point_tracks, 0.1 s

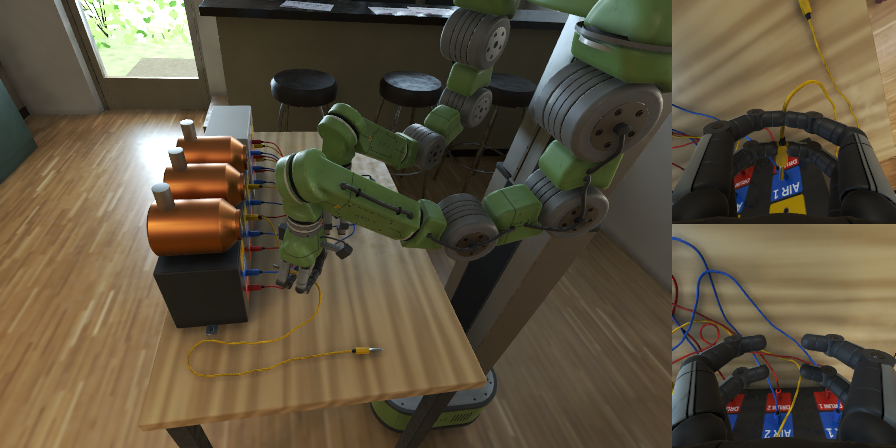R -13 2 834, -10 76 65, 14 65 -74, 34, tips 19 -25 131, 18 25 131, -18 25 131, -18 -25 131. L -67 116 694, -8 75 66, -38 59 -71, 0, tips 18 6 130, 18 -5 130, -18 -13 128, -18 10 128. Base. Camera 672, 6 -75 -66
0: (334.3, 183.0, 0.757)
1: (328.2, 216.8, 0.854)
2: (331.0, 231.2, 0.814)
3: (0.019, -0.025, 0.131)
4: (0.018, 0.025, 0.131)
5: (-0.018, 0.025, 0.131)
6: (-0.018, -0.025, 0.131)
10: (303.0, 237.6, 0.615)
11: (299.9, 283.5, 0.687)
12: (304.3, 276.5, 0.701)
13: (0.018, 0.006, 0.130)
14: (0.018, -0.005, 0.130)
15: (-0.018, -0.013, 0.128)
16: (-0.018, 0.010, 0.128)
base: (0.000, 0.000, 0.000)

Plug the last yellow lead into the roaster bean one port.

0: (347.1, 177.6, 0.796)
1: (341.3, 210.2, 0.894)
2: (344.7, 223.7, 0.855)
3: (0.018, -0.025, 0.131)
5: (-0.018, 0.025, 0.130)
10: (299.3, 223.1, 0.635)
11: (298.1, 269.5, 0.707)
12: (299.9, 262.4, 0.722)
13: (0.018, -0.014, 0.113)
14: (0.018, 0.025, 0.103)
15: (-0.018, 0.016, 0.107)
16: (-0.018, -0.019, 0.105)
